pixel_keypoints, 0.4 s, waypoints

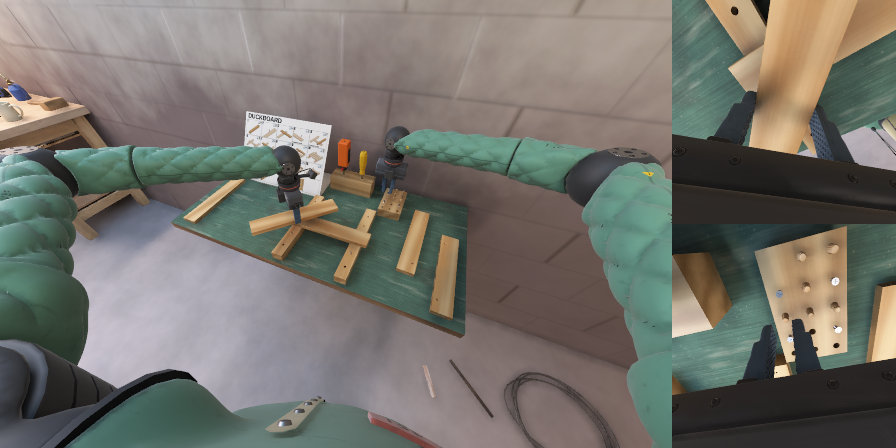R 209 -140 911, 0 70 72, 92 28 -27, 19. L -145 -35 793, 0 69 72, 40 66 -64, 57. Base. Head 11 45. Camera 640, 0 -70 -72

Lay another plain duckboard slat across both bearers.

R555408500 L467453444470505451472485450 B500500500 E500500
